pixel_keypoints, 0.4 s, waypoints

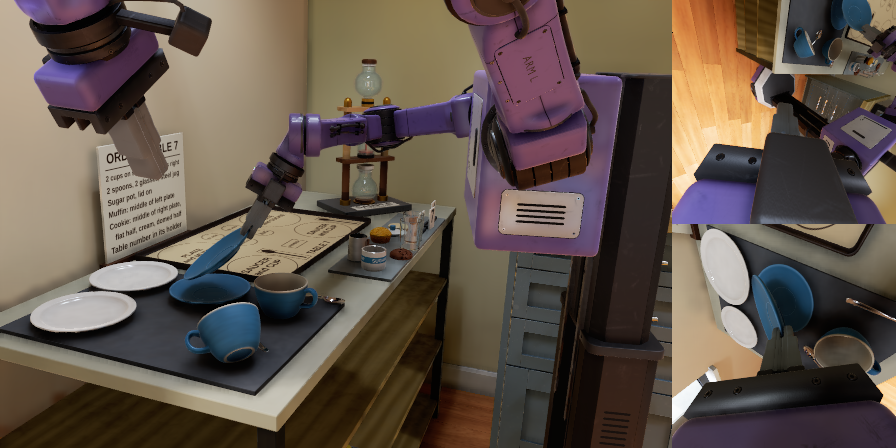R -166 11 1144, -52 84 17, 85 48 22, 3. L -175 -57 558, 13 68 72, 36 -71 61, 0. Base. Camera 464, 2 -96 -26

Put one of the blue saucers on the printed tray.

R476406637444475632452481631 L259235500320395502305419497
